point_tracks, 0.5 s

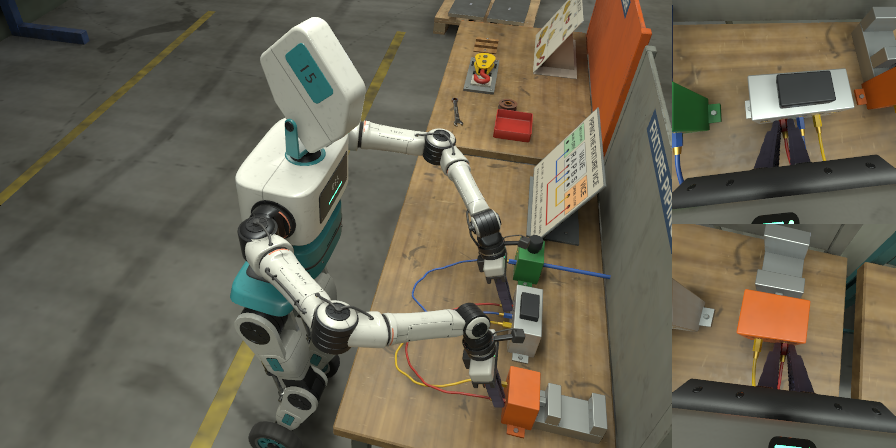R 381 407 1351, 36 78 50, -28 61 -74, 13. L 464 217 1562, 34 84 42, -28 51 -81, 13. Base. Camera 1270, -1 -74 -67
0: (485.7, 363.2, 1.290)
1: (498.1, 391.2, 1.363)
2: (497.1, 403.1, 1.338)
10: (496.6, 267.0, 1.512)
11: (506.1, 306.9, 1.549)
12: (506.5, 299.2, 1.576)
base: (0.000, 0.000, 0.000)

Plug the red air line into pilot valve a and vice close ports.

0: (486.7, 362.7, 1.289)
1: (499.2, 389.1, 1.365)
2: (497.9, 404.5, 1.333)
10: (497.2, 266.8, 1.512)
11: (506.7, 308.5, 1.542)
12: (507.3, 297.3, 1.581)
base: (-0.001, 0.000, -0.001)
